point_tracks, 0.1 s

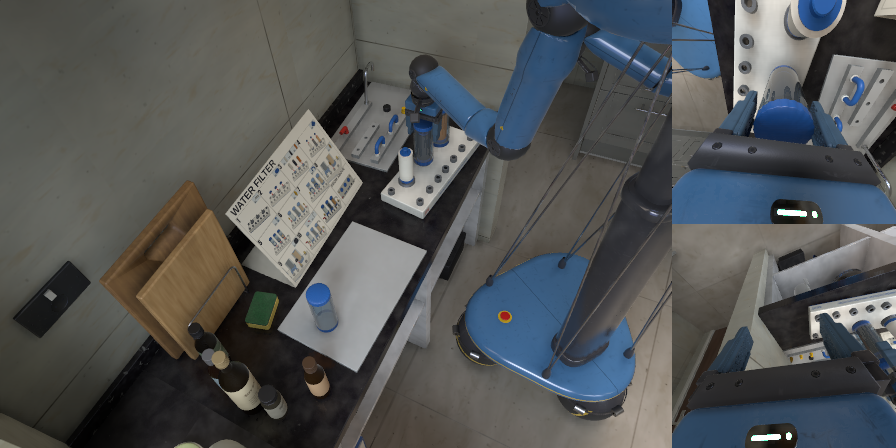R 591 -383 1459, -10 45 89, -61 68 -41, 94. L 260 -272 1517, 14 60 79, -84 -35 41, 71. Base. Camera 1988, -13 -60 -79
0: (562.7, 58.1, 1.353)
1: (550.4, 77.8, 1.483)
2: (532.7, 100.5, 1.436)
10: (422.7, 99.5, 1.422)
11: (408.9, 127.1, 1.536)
12: (436.8, 135.7, 1.498)
base: (0.000, 0.000, 0.000)

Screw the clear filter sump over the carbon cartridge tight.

0: (562.6, 58.1, 1.353)
1: (550.4, 77.8, 1.483)
2: (532.6, 100.5, 1.436)
10: (422.8, 99.2, 1.422)
11: (407.1, 131.7, 1.524)
12: (438.3, 130.6, 1.509)
